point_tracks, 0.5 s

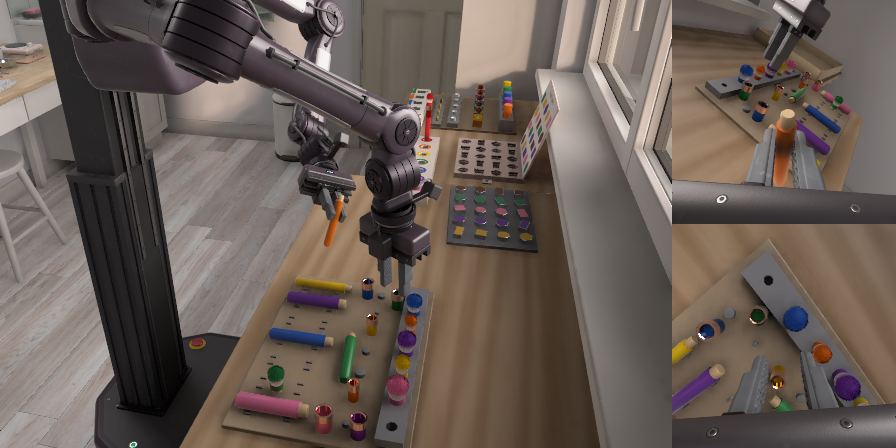R 99 99 1026, 7 83 55, 70 35 -62, 30. L 0 -20 1218, 21 67 -71, -89 -17 -42, 14. Base. Camera 692, 0 -87 -50
0: (392.8, 222.2, 0.961)
1: (383.1, 276.1, 1.042)
2: (405.8, 288.2, 1.011)
10: (323.3, 176.1, 1.303)
11: (327.5, 211.6, 1.210)
12: (342.6, 214.6, 1.225)
base: (0.000, 0.000, 0.000)

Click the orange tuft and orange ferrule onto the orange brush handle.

0: (415.3, 242.0, 0.945)
1: (398.5, 298.1, 1.019)
2: (422.7, 311.0, 0.989)
10: (315.9, 178.0, 1.293)
11: (328.7, 222.1, 1.222)
12: (338.1, 220.9, 1.229)
